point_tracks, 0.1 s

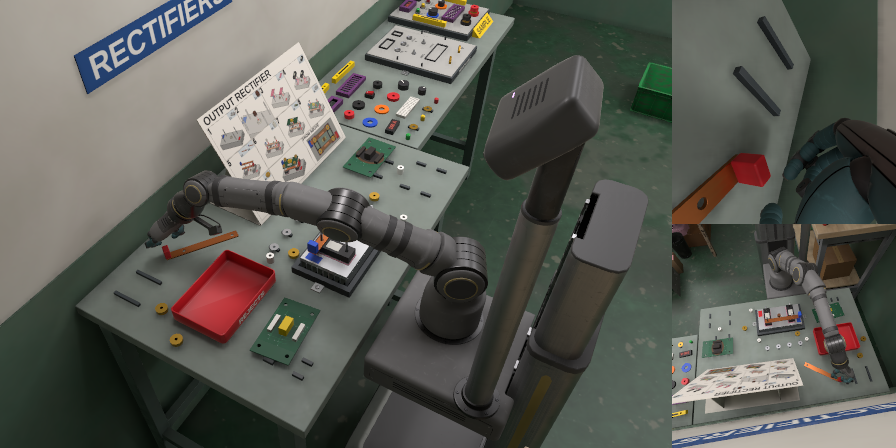R -395 37 1360, -17 29 94, -86 42 -29, 14, tips 14 21 91, 14 58 91, 5 37 63. Base. Camera 1032, 0 -71 -71
0: (160.2, 223.8, 1.247)
1: (172.7, 235.8, 1.364)
2: (159.0, 242.0, 1.355)
3: (0.014, 0.021, 0.091)
4: (0.014, 0.058, 0.091)
5: (0.005, 0.037, 0.063)
base: (0.000, 0.000, 0.000)

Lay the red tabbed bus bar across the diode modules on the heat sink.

0: (160.4, 223.6, 1.247)
1: (172.9, 235.6, 1.364)
2: (159.2, 241.8, 1.355)
3: (0.015, 0.021, 0.090)
5: (0.005, 0.037, 0.062)
base: (-0.001, 0.013, 0.000)
